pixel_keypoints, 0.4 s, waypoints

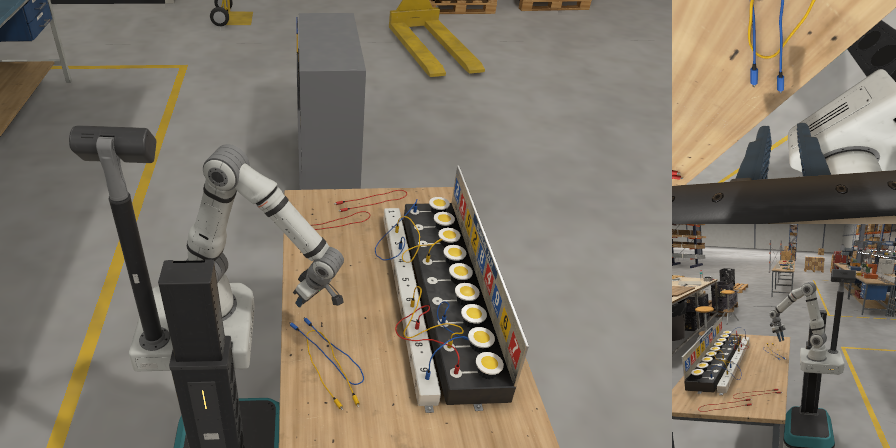R -98 227 1852, -34 54 77, -64 46 -61, 25. Base. Camera 1480, 1 -79 -62

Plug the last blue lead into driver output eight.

R481639540469639542457652541
